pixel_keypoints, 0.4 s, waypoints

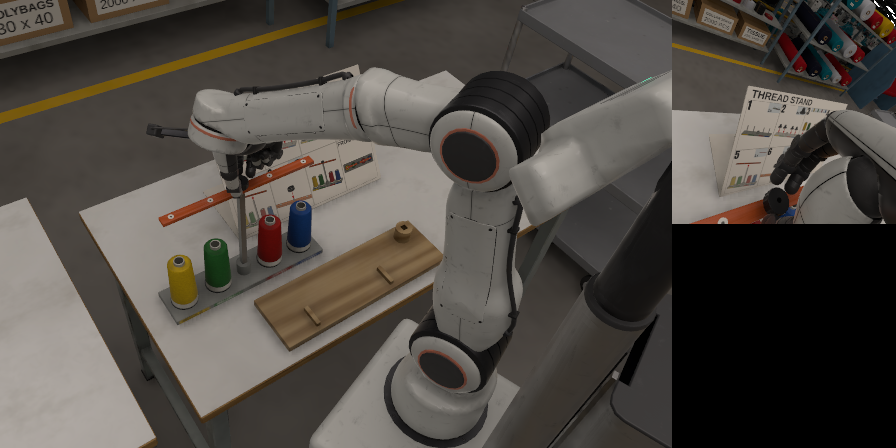R -182 -86 1178, -7 64 76, 16 -75 64, 35, tips 21 38 177, 33 94 179, 9 95 178, -14 57 94, -31 55 84. Base. Camera 1890, 8 -67 -74

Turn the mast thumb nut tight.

R403359498402444500407417497t500500500i500499500m500500500r500500499l500500501 B500500500
